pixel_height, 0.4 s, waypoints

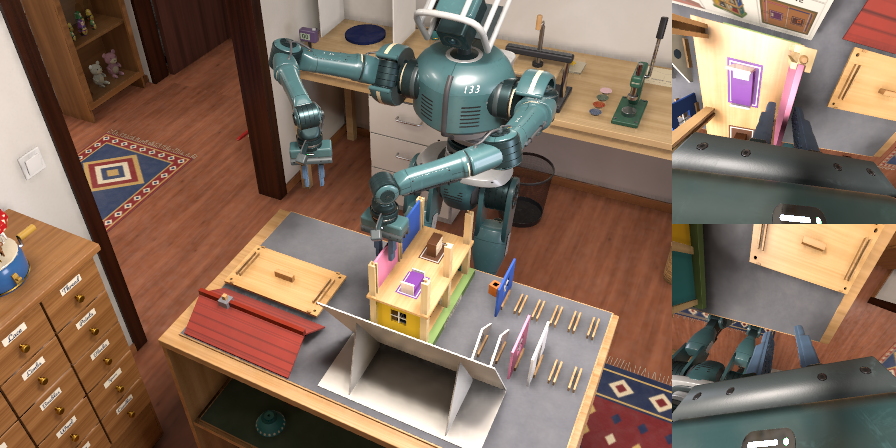R -134 1133 1515, 0 100 0, -100 0 0, 30. L 48 1190 1272, 0 100 0, -87 0 50, 24. Base. Camera 1419, -4 65 76, 100 6 0

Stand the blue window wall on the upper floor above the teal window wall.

L386240270500500500500 B500500500
